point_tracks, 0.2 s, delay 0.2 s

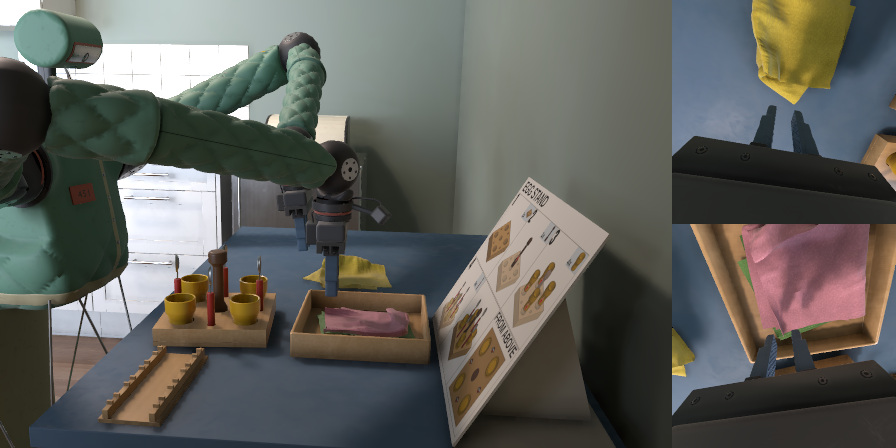R -7 108 1113, -1 98 22, -6 22 -97, 22. L -70 42 1385, 9 97 21, -8 21 -97, 23. Base. Camera 419, 2 -98 -22
0: (331.8, 217.7, 1.086)
1: (331.8, 281.7, 1.133)
2: (330.3, 289.3, 1.092)
10: (296.7, 187.8, 1.360)
11: (301.4, 245.0, 1.364)
12: (303.9, 240.2, 1.406)
base: (0.000, 0.000, 0.000)

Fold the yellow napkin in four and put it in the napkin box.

0: (328.8, 232.9, 1.096)
1: (328.3, 295.9, 1.141)
2: (327.5, 303.4, 1.103)
